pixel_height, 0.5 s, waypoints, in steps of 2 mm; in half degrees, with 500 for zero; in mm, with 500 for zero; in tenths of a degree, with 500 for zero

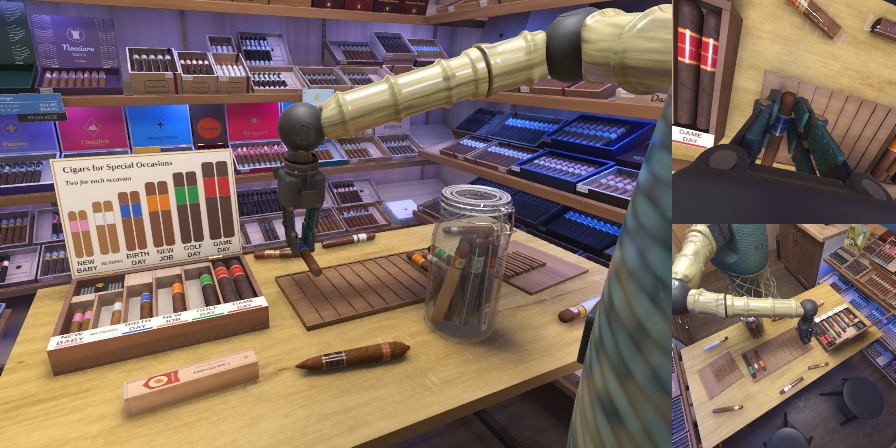R -68 332 771, -4 99 12, 92 -1 39, 20. Base. Camera 1189, 0 36 93, 100 -1 0

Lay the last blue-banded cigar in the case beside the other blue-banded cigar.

R200248433511500505497
